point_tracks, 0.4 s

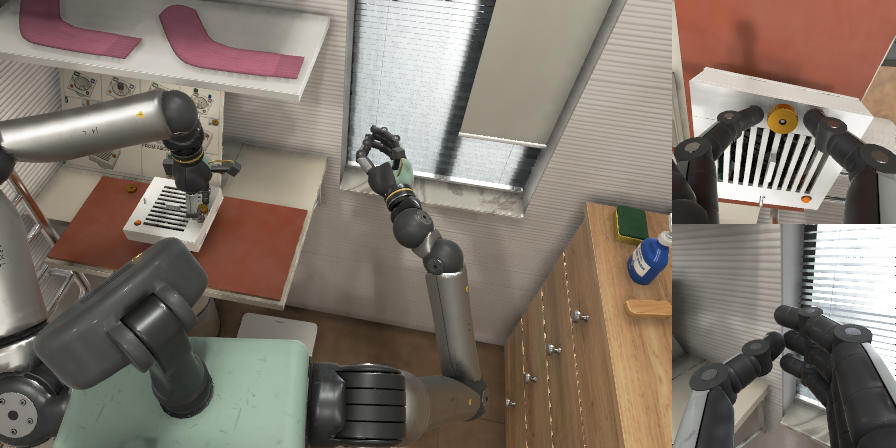R 80 -179 1071, -28 -81 52, 96 -25 14, 0, tips 0 -8 144, 23 2 146, 0 6 147, -23 2 146. L -287 -36 1080, -3 63 78, -6 77 -63, 32, tips 0 25 145, 23 -102 129, 0 -24 147, -23 -102 129. Base. Camera 944, 2 -63 -77
0: (391.9, 181.7, 1.009)
1: (368.2, 139.7, 1.070)
2: (377.1, 137.6, 1.073)
3: (0.000, -0.008, 0.144)
4: (0.023, 0.002, 0.146)
5: (0.000, 0.006, 0.147)
6: (-0.023, 0.002, 0.146)
10: (190.5, 165.9, 0.987)
11: (198.6, 215.3, 1.064)
12: (204.2, 197.1, 1.096)
13: (0.000, 0.025, 0.145)
14: (0.023, -0.102, 0.129)
15: (0.000, -0.024, 0.147)
16: (-0.023, -0.102, 0.129)
base: (0.000, 0.000, 0.000)

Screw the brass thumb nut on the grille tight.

0: (391.8, 181.6, 1.009)
1: (368.1, 139.7, 1.070)
2: (377.0, 137.6, 1.073)
3: (0.000, -0.006, 0.143)
5: (0.000, 0.003, 0.145)
10: (189.1, 165.6, 0.987)
11: (197.3, 214.8, 1.064)
12: (203.0, 196.8, 1.096)
15: (0.000, -0.024, 0.146)
16: (-0.023, -0.101, 0.130)
